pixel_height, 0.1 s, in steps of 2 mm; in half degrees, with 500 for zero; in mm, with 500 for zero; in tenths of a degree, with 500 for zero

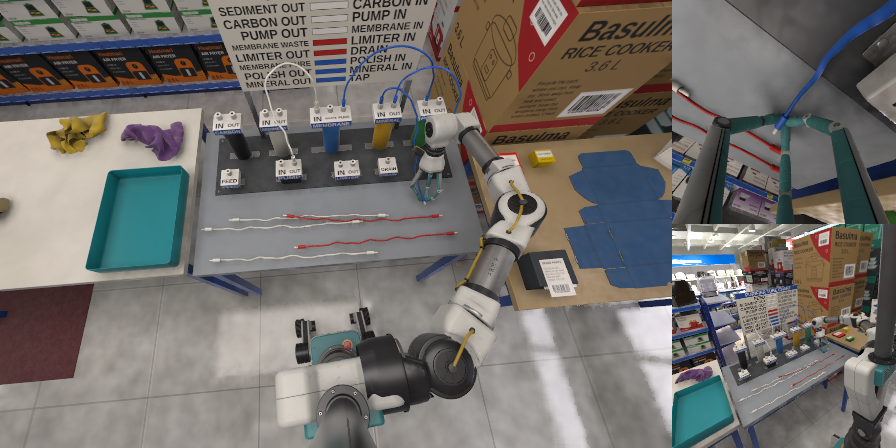R 335 968 478, 6 93 -37, 99 0 16, 6, tips 0 -14 199, 5 6 197, -5 6 197. Base. Camera 1740, 0 93 36, 100 0 0

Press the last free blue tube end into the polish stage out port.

R423199384479488495501t500521492i491482493m509483494 B500500500
